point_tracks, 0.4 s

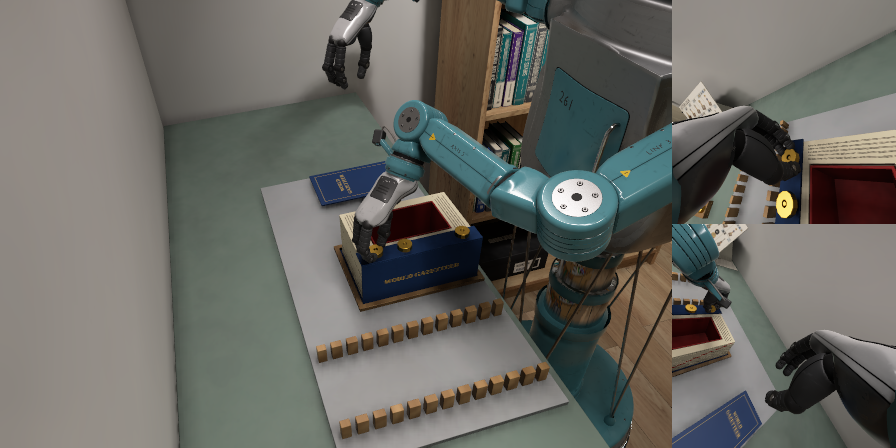R 30 -288 1033, 5 77 63, -76 44 -47, 35, tips 15 22 124, 24 72 126, 6 72 125. L 68 40 918, 5 77 64, 64 -51 57, 18, tips 15 -29 124, 24 -61 125, 6 -63 125. Base. Camera 748, -5 -77 -64
0: (347.9, 12.6, 0.957)
1: (360.7, 71.1, 1.046)
2: (339.6, 79.9, 1.020)
3: (0.015, 0.022, 0.124)
4: (0.024, 0.072, 0.126)
5: (0.006, 0.072, 0.125)
10: (373.6, 190.1, 0.841)
11: (380.4, 240.3, 0.928)
12: (367.4, 252.0, 0.907)
13: (0.015, -0.029, 0.124)
14: (0.024, -0.061, 0.125)
15: (0.006, -0.063, 0.125)
base: (0.000, 0.000, 0.000)

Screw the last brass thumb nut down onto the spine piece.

0: (347.9, 12.6, 0.957)
1: (360.7, 71.1, 1.046)
2: (339.7, 79.9, 1.020)
3: (0.014, 0.022, 0.124)
10: (373.1, 190.3, 0.841)
11: (380.1, 244.8, 0.919)
12: (367.9, 247.4, 0.916)
13: (0.017, -0.045, 0.120)
14: (0.023, -0.053, 0.123)
15: (0.006, -0.054, 0.122)
